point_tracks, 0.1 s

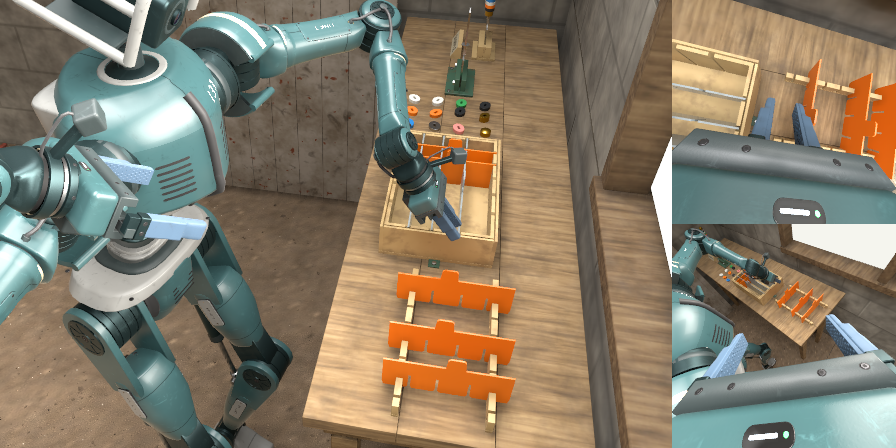R -189 -26 756, 64 9 76, 62 52 -59, 110. L 224 7 1298, 57 68 47, -19 66 -72, 26. Base. Camera 1031, 0 -74 -67
0: (62.4, 185.0, 0.664)
1: (138.1, 171.8, 0.794)
2: (194.2, 230.5, 0.718)
10: (420.4, 182.5, 1.242)
11: (451.7, 235.0, 1.282)
12: (453.3, 218.9, 1.315)
base: (0.000, 0.000, 0.000)

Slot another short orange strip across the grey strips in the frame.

0: (62.3, 185.2, 0.664)
1: (138.0, 171.9, 0.793)
2: (194.2, 230.6, 0.717)
10: (419.3, 204.5, 1.196)
11: (451.7, 258.4, 1.236)
12: (453.3, 241.2, 1.269)
